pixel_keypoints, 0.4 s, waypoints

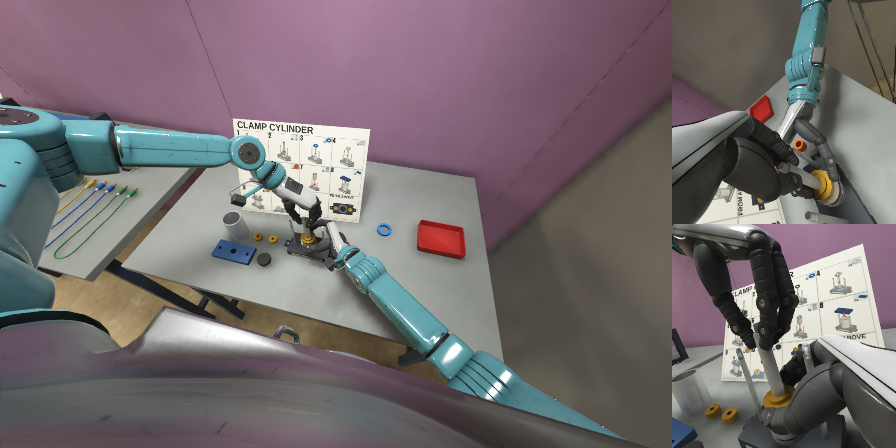R -80 38 658, -84 11 54, 15 -90 41, 34, tips 16 21 124, 21 66 125, 4 74 126. L -83 -8 598, 0 58 81, -99 -10 6, 7, tips 16 -34 124, 24 -56 126, 7 -57 126. Base. Head 14 54. Camera 634, 0 -58 -81

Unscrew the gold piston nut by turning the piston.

R507514502471527507474509497t498506499i500499500m500495499 L462445495466490502470497490t501485495i498509497m499507496 B500500500
